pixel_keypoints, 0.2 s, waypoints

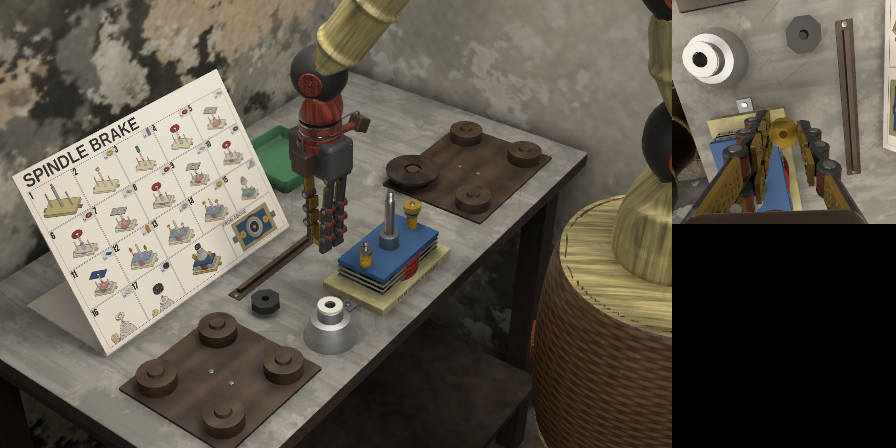R -22 12 1622, 1 81 58, -71 -40 57, 27. Base. Camera 1072, -1 -81 -58

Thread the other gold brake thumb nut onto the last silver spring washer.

R495408495508507500485501490 B500500500
